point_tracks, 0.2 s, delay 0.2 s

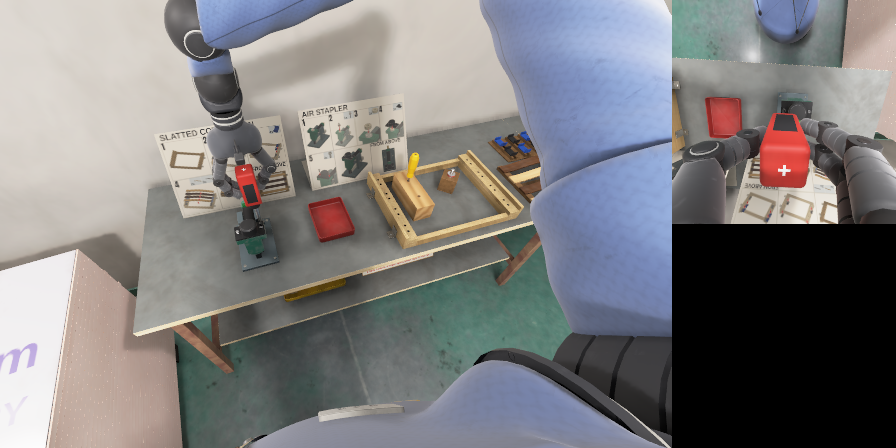R -218 -96 746, -1 62 79, -96 23 -19, 36, tips 0 -29 176, 15 29 177, -15 29 177. Base. Head -17 51. Camera 852, 0 -63 -78
0: (235.4, 144.7, 0.652)
1: (258.7, 182.1, 0.751)
2: (236.1, 186.6, 0.741)
3: (0.000, -0.029, 0.176)
4: (0.015, 0.029, 0.177)
5: (-0.015, 0.029, 0.177)
base: (0.000, 0.000, 0.000)
head: (-0.291, 0.888)

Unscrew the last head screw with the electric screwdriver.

0: (235.7, 146.4, 0.655)
1: (255.9, 184.0, 0.753)
2: (239.4, 187.3, 0.745)
3: (0.000, -0.003, 0.166)
4: (0.015, 0.008, 0.171)
5: (-0.015, 0.008, 0.171)
